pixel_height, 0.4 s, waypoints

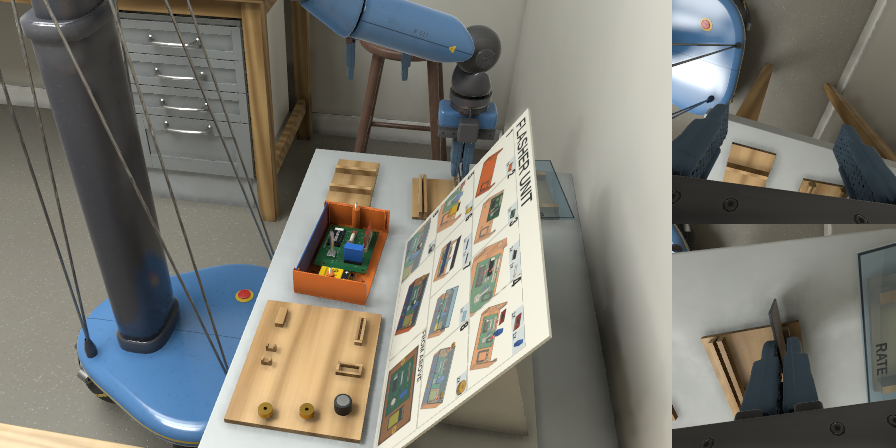R 223 651 990, -1 100 0, 100 0 -10, 8. L 81 558 1188, 0 100 0, 100 0 -5, 94. Base. Camera 695, 0 62 79, 100 0 0

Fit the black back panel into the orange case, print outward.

R459166045500500499494 L377071137500499500500 B500500500
